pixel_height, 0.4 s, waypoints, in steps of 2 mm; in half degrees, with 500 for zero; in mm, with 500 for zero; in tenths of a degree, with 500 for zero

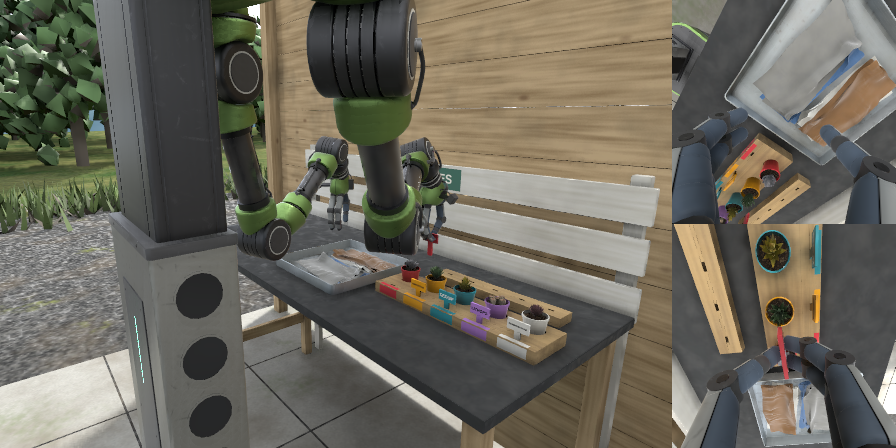R 258 331 1157, -1 100 0, -80 -1 -59, 0, tips 0 -10 145, 12 7 146, -12 8 146. L 11 328 1310, 1 100 0, 32 0 95, 79, tips 0 49 145, 12 -47 147, -12 -48 147. Base. Camera 1320, 0 25 97, 100 1 0

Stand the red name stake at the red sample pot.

R396245476498500502500t500512495i500488494m500489495 L340220496500500500501t500500500i500500500m500500500 B500500500
